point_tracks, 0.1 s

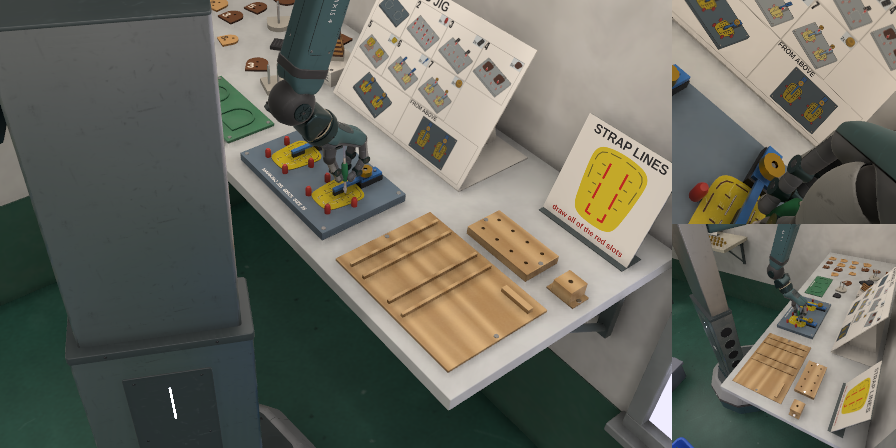R 14 -92 1482, -1 74 67, 85 -35 40, 2, tips 15 38 124, 24 52 125, 6 57 125. Base. Camera 1823, 2 -74 -67
0: (343.9, 119.8, 1.401)
1: (337.6, 175.2, 1.478)
2: (347.4, 171.4, 1.486)
3: (0.015, 0.038, 0.124)
4: (0.024, 0.052, 0.125)
5: (0.006, 0.057, 0.125)
base: (0.000, 0.000, 0.000)

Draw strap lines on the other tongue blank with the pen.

0: (342.3, 120.9, 1.400)
1: (336.4, 176.1, 1.477)
2: (345.5, 172.6, 1.485)
3: (0.014, 0.045, 0.121)
4: (0.023, 0.051, 0.125)
5: (0.006, 0.051, 0.122)
